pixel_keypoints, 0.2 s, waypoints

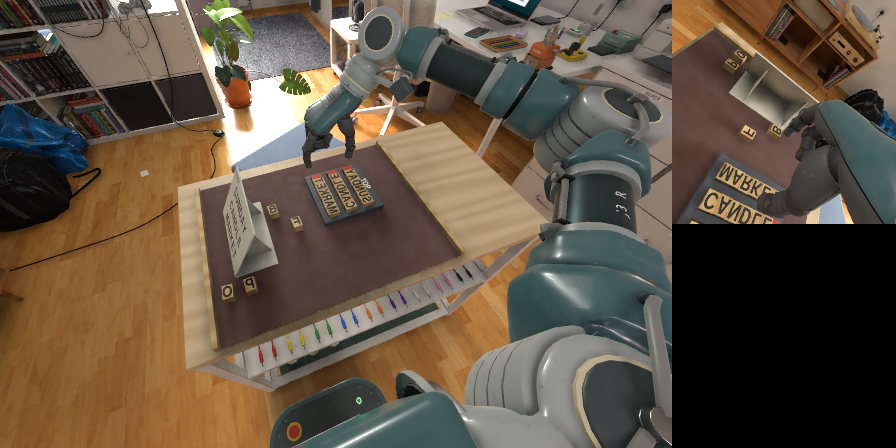R -16 -138 546, -1 58 82, -93 29 -21, 50, tips 15 2 124, 15 91 125, 7 43 74, -10 40 66, -21 40 59. Base. Camera 552, 0 -58 -81

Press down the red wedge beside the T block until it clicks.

done
